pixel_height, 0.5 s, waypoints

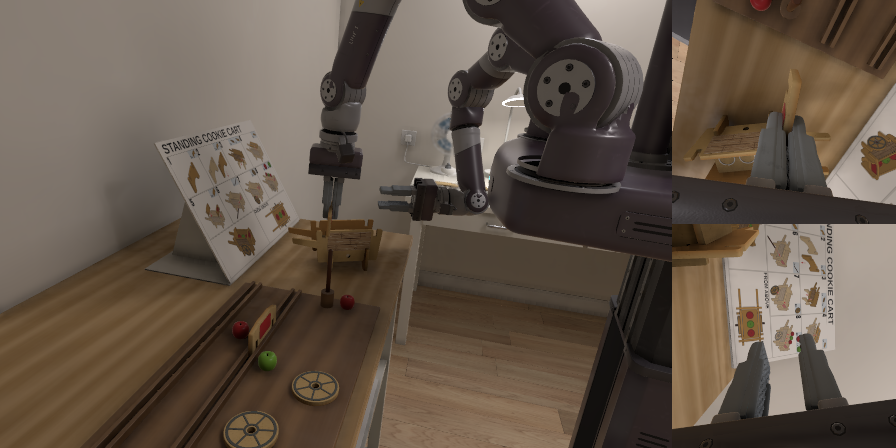R 138 309 1085, -100 0 -6, 1 -99 -13, 28. L 8 273 845, -3 100 2, -100 -3 3, 6. Base. Camera 432, 2 33 94, 100 -7 0

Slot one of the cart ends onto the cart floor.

R383197122500501500500 L366198155501476498499 B500500500
